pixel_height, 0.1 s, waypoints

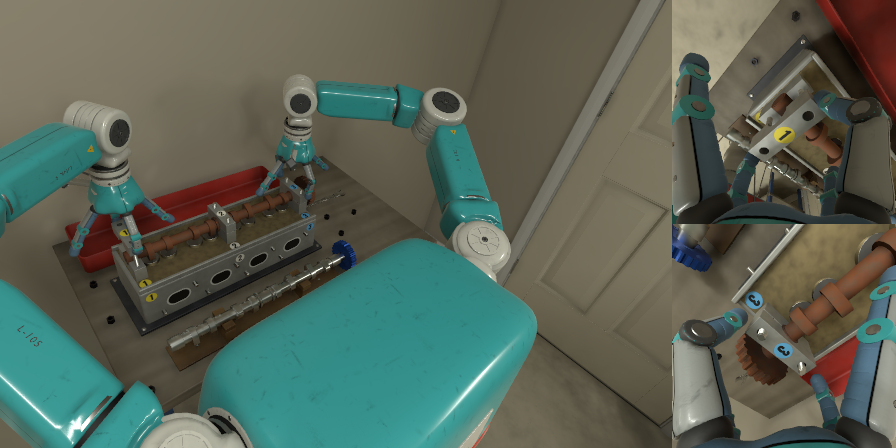R -29 570 814, 0 100 0, -67 0 74, 89, tips 0 -52 123, 95 0 109, 0 51 123, -96 0 108. L -314 548 570, 0 100 0, -66 0 75, 74, tips 0 45 123, 84 0 117, 0 -43 123, -82 0 120. Base. Camera 732, 8 64 76, 99 -12 0

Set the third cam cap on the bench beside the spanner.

R293187150500500500501t500500500i502500499m500500500r499500500 L124232206500501500486t500480496i495500503m500528493r497500498 B500500500
